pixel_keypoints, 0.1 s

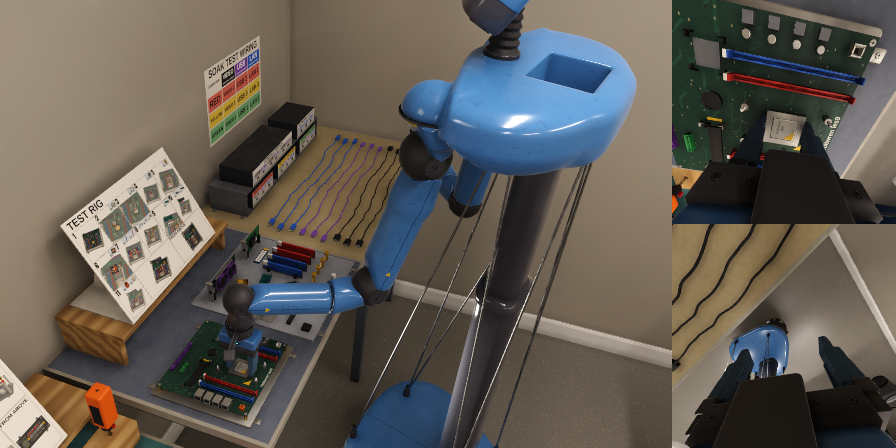R 274 -128 2083, -6 82 57, 77 -33 55, 94. L -237 356 1463, -6 82 57, 94 24 -23, 49. Base. Camera 1178, 5 -82 -58

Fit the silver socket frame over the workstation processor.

R579401499563452499585438499 L404666506416721507395711506 B500500500
